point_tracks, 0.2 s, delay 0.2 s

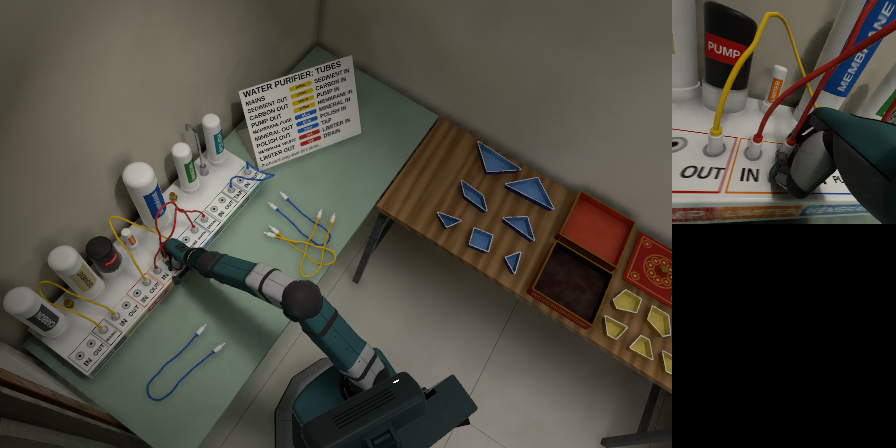R -527 116 1604, -53 46 71, -50 -85 18, 0, tips 20 37 104, 18 60 107, 6 45 63. Base. Camera 1580, 11 -45 -89
0: (177.5, 243.9, 1.518)
1: (166.8, 263.3, 1.602)
2: (163.9, 257.7, 1.606)
3: (0.020, 0.037, 0.104)
4: (0.018, 0.060, 0.107)
5: (0.006, 0.045, 0.063)
base: (0.000, 0.000, 0.000)

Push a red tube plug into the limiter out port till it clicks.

0: (178.0, 245.8, 1.526)
1: (167.4, 265.0, 1.610)
2: (164.6, 259.5, 1.613)
3: (0.018, 0.037, 0.105)
4: (0.019, 0.057, 0.105)
5: (0.006, 0.044, 0.069)
